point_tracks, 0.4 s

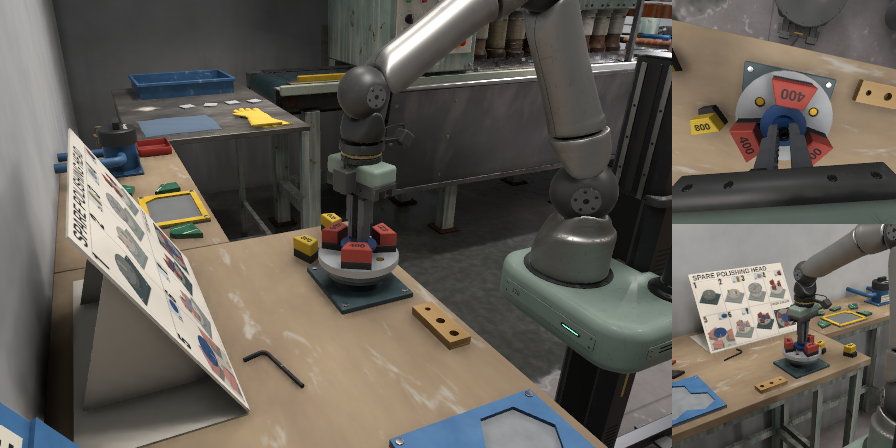R 38 11 873, -1 91 41, 65 32 -69, 12. Base. Camera 471, 1 -91 -41
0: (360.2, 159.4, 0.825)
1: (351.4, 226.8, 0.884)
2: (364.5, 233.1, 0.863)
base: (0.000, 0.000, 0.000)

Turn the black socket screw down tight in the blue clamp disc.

0: (360.7, 159.5, 0.825)
1: (359.6, 227.4, 0.883)
2: (357.7, 232.4, 0.865)
